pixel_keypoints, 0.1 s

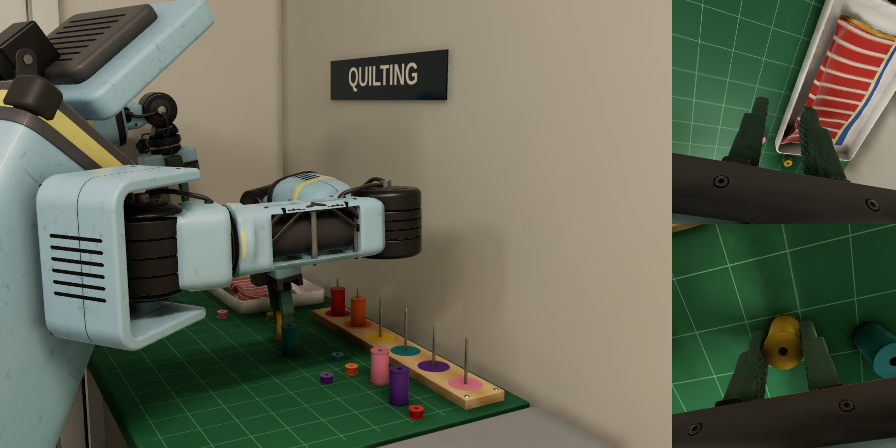R -92 170 1259, 12 96 23, 48 15 -87, 27. L -331 -33 1489, 14 95 26, 83 -26 49, 28. Base. Camera 418, 0 -99 -17

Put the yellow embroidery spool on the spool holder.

R438542499443634498452643501 B500500500
